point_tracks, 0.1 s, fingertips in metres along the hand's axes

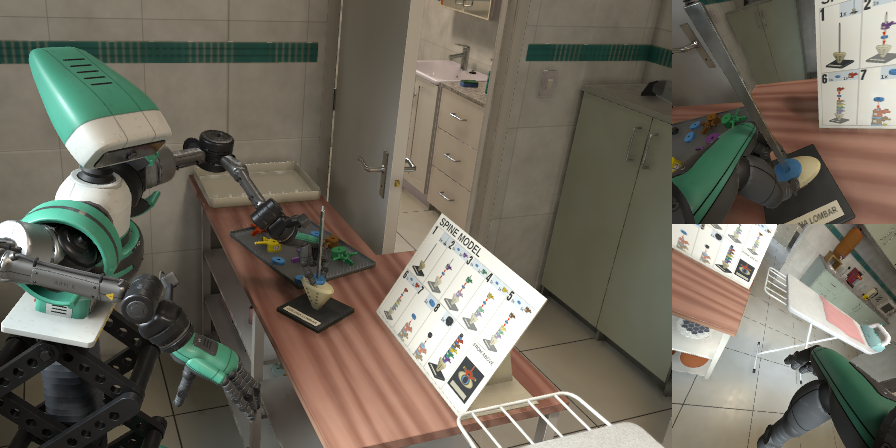R -193 285 1107, -7 91 41, 100 6 4, 96, tips 15 -12 123, 21 106 124, 4 106 125, -13 107 122, -28 104 102. L -46 133 1756, 21 96 18, -64 28 -72, 15, tips 16 -25 125, 15 -68 125, 6 -44 68, -10 -42 61, -21 -40 54. Base. Camera 958, 7 -91 -41
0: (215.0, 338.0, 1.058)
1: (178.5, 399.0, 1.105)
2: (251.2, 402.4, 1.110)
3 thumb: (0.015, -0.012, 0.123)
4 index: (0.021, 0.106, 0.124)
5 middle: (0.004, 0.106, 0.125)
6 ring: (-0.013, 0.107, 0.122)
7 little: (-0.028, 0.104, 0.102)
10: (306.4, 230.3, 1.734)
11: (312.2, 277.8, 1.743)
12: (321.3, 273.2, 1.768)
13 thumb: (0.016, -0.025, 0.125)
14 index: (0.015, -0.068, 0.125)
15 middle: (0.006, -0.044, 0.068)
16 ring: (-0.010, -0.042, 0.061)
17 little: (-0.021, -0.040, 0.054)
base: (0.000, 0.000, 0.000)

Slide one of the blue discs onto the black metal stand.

0: (215.0, 338.1, 1.058)
1: (178.6, 399.1, 1.105)
2: (251.2, 402.6, 1.110)
10: (306.0, 232.2, 1.737)
11: (313.8, 278.7, 1.751)
12: (319.0, 276.1, 1.766)
13 thumb: (0.016, -0.030, 0.123)
14 index: (0.016, -0.064, 0.125)
15 middle: (0.006, -0.044, 0.067)
17 little: (-0.021, -0.041, 0.054)
